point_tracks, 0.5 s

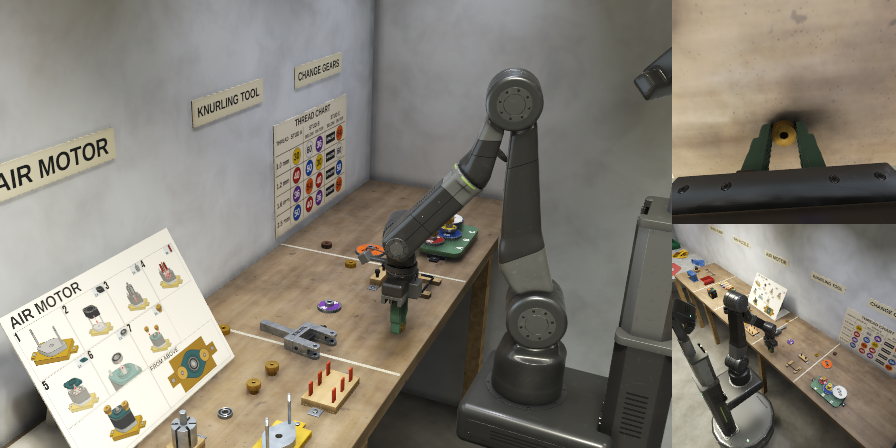R 138 221 1647, -1 93 37, 42 -33 85, 27. Base. Camera 836, 1 -93 -37
0: (399.7, 274.2, 1.603)
1: (393.8, 327.9, 1.628)
2: (401.1, 318.4, 1.667)
base: (0.000, 0.000, 0.000)

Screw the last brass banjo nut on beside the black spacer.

0: (400.5, 262.6, 1.595)
1: (395.2, 315.8, 1.624)
2: (401.0, 308.5, 1.655)
